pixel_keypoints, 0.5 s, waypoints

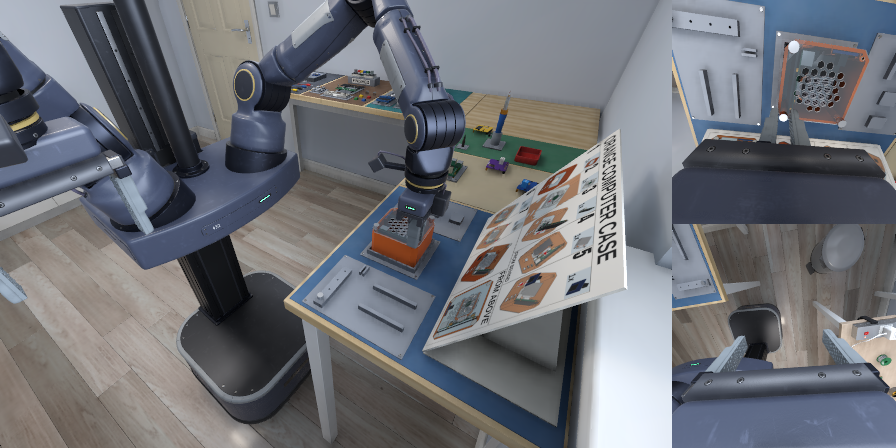R -261 28 317, 3 78 63, -62 51 -60, 110. L 155 27 600, 4 78 63, 54 -54 64, 16. Base. Camera 484, -4 -78 -62

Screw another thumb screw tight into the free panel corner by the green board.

R166376500311493500170599500 L586439498571512498585526497 B500500500
